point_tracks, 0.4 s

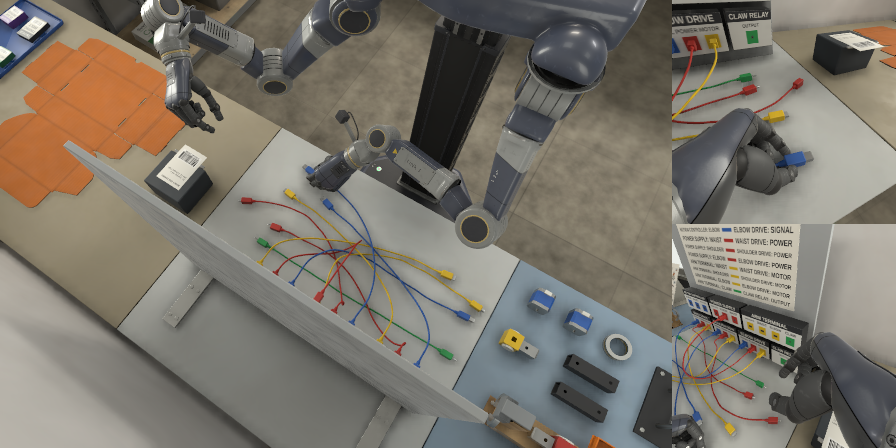R -266 -223 948, 55 59 59, -32 80 -50, 11, tips 15 28 124, 15 66 126, 7 44 74, -10 40 66, -21 39 60. L -60 -140 1186, -44 -4 90, 64 -72 28, 4, tips 15 -33 125, 15 -61 126, 7 -43 74, -10 -40 66, -21 -39 60. Base. Camera 1056, -3 -38 -92
0: (169.8, 77.1, 0.877)
1: (215.9, 115.6, 0.956)
2: (209.2, 125.6, 0.940)
3: (0.015, 0.028, 0.124)
4: (0.015, 0.066, 0.126)
5: (0.007, 0.044, 0.074)
6: (-0.010, 0.040, 0.066)
7: (-0.021, 0.039, 0.060)
10: (332.2, 168.4, 1.079)
11: (316.0, 168.5, 1.190)
12: (310.2, 174.5, 1.183)
13: (0.015, -0.033, 0.125)
14: (0.015, -0.061, 0.126)
15: (0.007, -0.043, 0.074)
16: (-0.010, -0.040, 0.066)
17: (-0.021, -0.039, 0.060)
base: (0.000, 0.000, 0.000)

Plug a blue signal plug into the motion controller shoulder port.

0: (169.7, 77.2, 0.877)
1: (215.8, 115.8, 0.956)
2: (209.1, 125.6, 0.940)
4: (0.015, 0.065, 0.125)
5: (0.006, 0.043, 0.074)
6: (-0.010, 0.040, 0.065)
10: (332.1, 167.6, 1.076)
11: (315.4, 168.2, 1.186)
12: (310.6, 173.3, 1.181)
13: (0.017, -0.052, 0.119)
14: (0.018, -0.045, 0.120)
15: (0.007, -0.044, 0.069)
16: (-0.010, -0.040, 0.060)
17: (-0.020, -0.041, 0.055)
